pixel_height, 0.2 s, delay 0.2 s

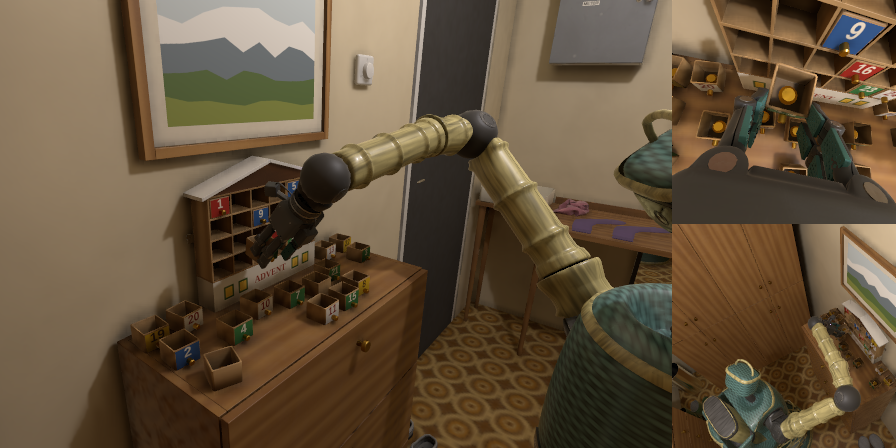R -121 324 786, -47 77 44, 69 0 73, 49. Camera 468, 1 32 95, 100 -3 0

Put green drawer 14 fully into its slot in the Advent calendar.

R265248146500501501488
